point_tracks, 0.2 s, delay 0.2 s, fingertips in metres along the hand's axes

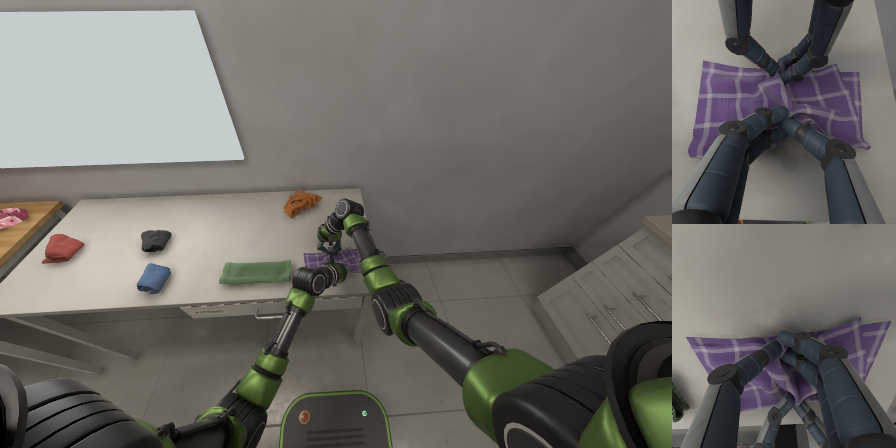R -22 111 939, 2 66 75, 99 -9 6, 0, tips 0 -10 145, 12 2 146, -12 3 147. L -10 163 882, -2 2 100, 100 -5 2, 0, tips 0 7 145, 12 -4 147, -12 -1 145. Base. Head -3 49. Camera 1600, 0 -66 -75
0: (328.6, 231.8, 0.849)
1: (327.2, 250.6, 0.939)
2: (332.1, 250.1, 0.940)
3 thumb: (0.000, -0.010, 0.145)
4 index: (0.012, 0.002, 0.146)
5 middle: (-0.012, 0.003, 0.147)
10: (333.0, 271.9, 0.762)
11: (335.1, 265.8, 0.882)
12: (329.9, 266.1, 0.882)
13 thumb: (0.000, 0.007, 0.145)
14 index: (0.012, -0.004, 0.147)
15 middle: (-0.012, -0.001, 0.145)
base: (0.000, 0.000, 0.000)
head: (-0.049, 0.849)

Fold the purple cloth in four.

0: (328.6, 226.7, 0.829)
1: (326.8, 246.4, 0.918)
2: (331.8, 246.0, 0.920)
3 thumb: (0.000, 0.001, 0.140)
4 index: (0.012, -0.006, 0.142)
5 middle: (-0.012, -0.009, 0.142)
10: (332.3, 267.9, 0.747)
11: (334.6, 263.2, 0.868)
12: (329.2, 263.5, 0.867)
13 thumb: (0.000, -0.004, 0.139)
14 index: (0.012, 0.007, 0.142)
15 middle: (-0.012, 0.004, 0.142)
head: (-0.051, 0.851)
